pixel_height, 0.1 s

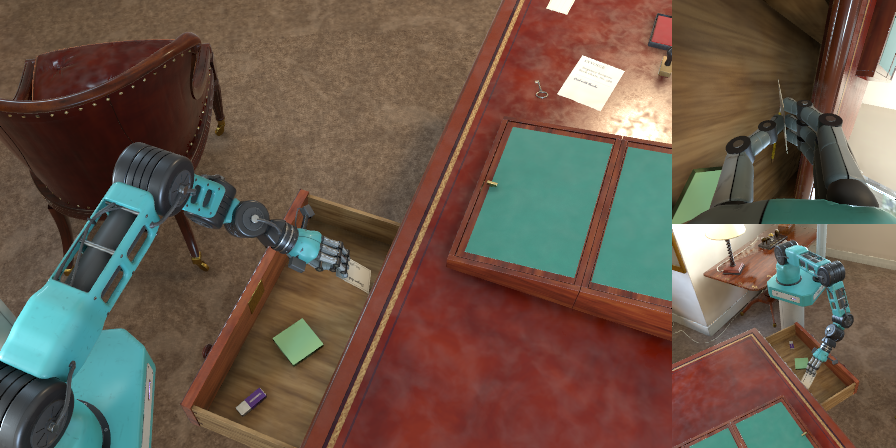R -47 1315 801, 78 61 -11, 61 -79 -8, 0, tips 0 -6 121, 19 5 123, 0 5 123, -19 5 123. Camera 1425, -4 82 57, 100 4 0

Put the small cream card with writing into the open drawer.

R345268099500500500500t500512494i500493497m500492497r500494498
